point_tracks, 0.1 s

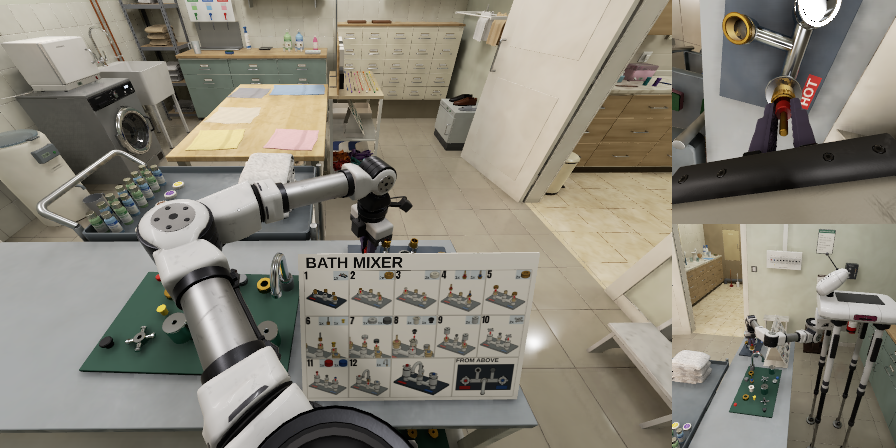R 83 68 683, 0 75 66, 48 58 -66, 17. Base. Camera 1462, 0 -75 -66
0: (370.6, 213.8, 0.604)
1: (362.7, 244.6, 0.696)
2: (370.5, 253.7, 0.671)
base: (0.000, 0.000, 0.000)

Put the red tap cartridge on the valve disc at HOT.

0: (370.6, 213.8, 0.604)
1: (361.4, 243.1, 0.700)
2: (372.0, 255.4, 0.667)
